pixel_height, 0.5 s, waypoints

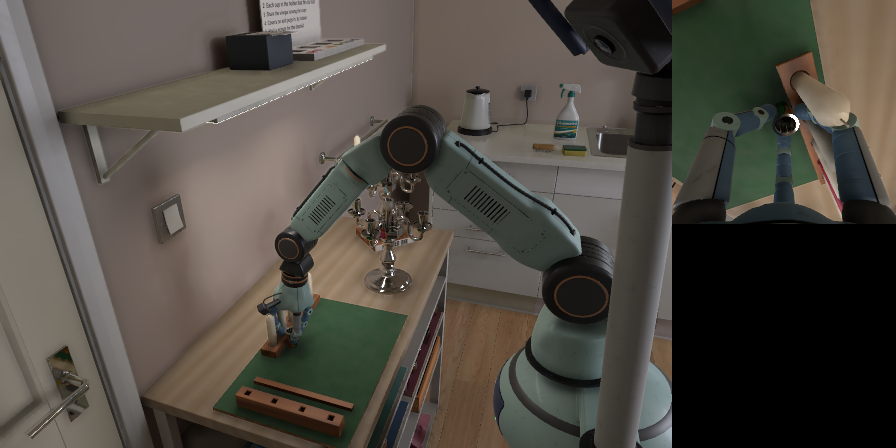R -138 729 929, -13 99 3, -29 -7 95, 26, tips 0 -19 147, 19 11 147, -19 11 147. Base. Camera 775, -2 43 90, 100 4 0

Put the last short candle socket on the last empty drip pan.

R290332047500500500482t500513495i486492493m514491493 B500500500
